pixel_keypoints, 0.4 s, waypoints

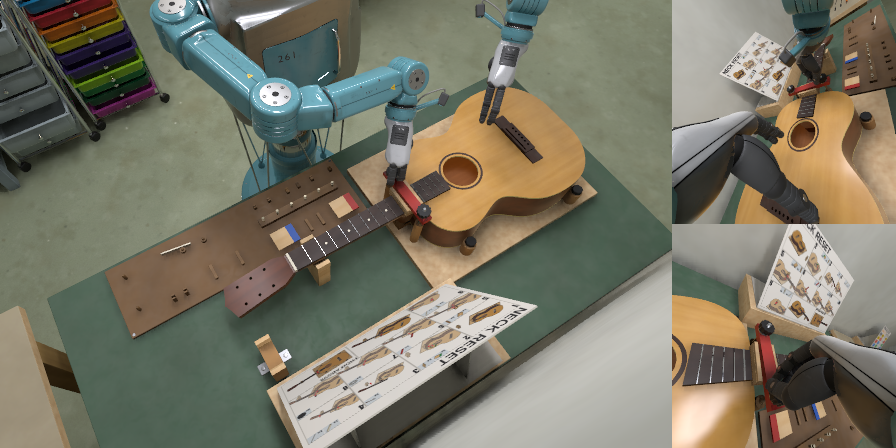R 137 -117 1099, -1 45 89, -19 88 -44, 1, tips 28 42 121, 24 54 124, 5 62 126. L 349 -286 1107, 0 45 90, 23 -87 43, 96, tips 15 12 123, 21 -106 124, 4 -106 125. Base. Camera 1089, 0 -45 -89

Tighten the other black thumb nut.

R569371485562415486562423488t490498501i499502500m500494498 L666255500 B500500500
